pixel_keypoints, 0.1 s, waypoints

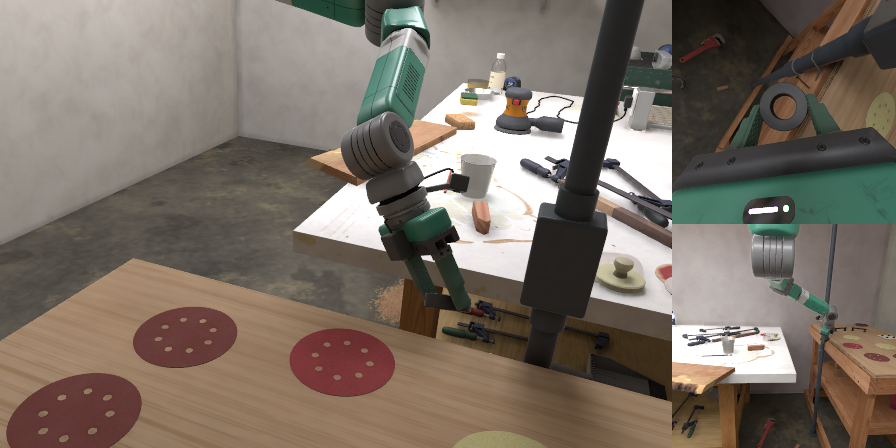R 148 100 764, 42 90 10, 40 -8 -91, 60. Base. Camera 1325, 5 -91 -42

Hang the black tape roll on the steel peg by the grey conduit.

R583498543602625501632613516 B500500500
